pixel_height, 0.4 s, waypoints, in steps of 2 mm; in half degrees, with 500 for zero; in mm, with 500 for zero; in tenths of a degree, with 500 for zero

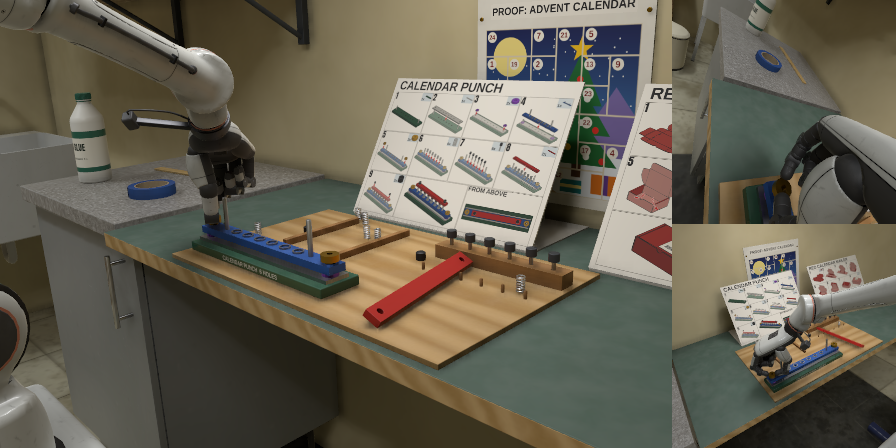R -231 311 1131, 0 100 4, -7 -3 100, 8, tips 22 44 155, 27 85 157, 9 62 100, -14 58 88, -31 58 80. Base. Camera 1229, -1 28 96, 100 5 0

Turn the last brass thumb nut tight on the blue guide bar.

R214220458500500500508t502495500i498505500m500500499r500500500l500500500 B500500500
